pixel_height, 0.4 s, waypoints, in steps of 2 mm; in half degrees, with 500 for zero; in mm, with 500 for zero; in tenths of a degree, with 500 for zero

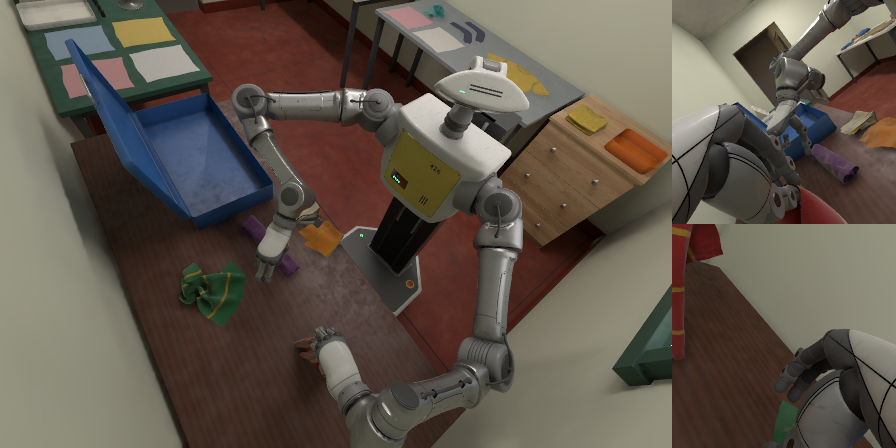R -71 843 358, -9 98 -19, -43 -21 -88, 49, tips 13 19 134, 26 84 135, 7 83 135, -11 43 71. L 78 746 142, -23 89 40, 42 47 -78, 0, tips 18 -47 132, 25 -59 135, 6 -58 134, -11 -47 60. Base. Camera 1776, 12 84 53, 99 -14 0

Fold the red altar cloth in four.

R272269466500500500501t501500500i500500500m500500500r500500500 L334336497500500500500t500495498i499503499m500502499r500500500 B500500500
